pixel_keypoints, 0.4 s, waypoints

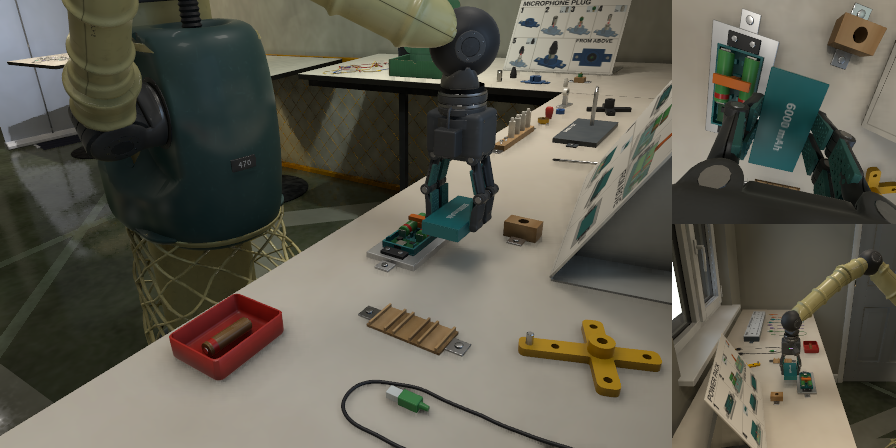R 178 -20 755, 7 91 42, 78 21 -59, 55. Camera 388, -6 -90 -42

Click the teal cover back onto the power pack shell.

R582353561563462552600473564
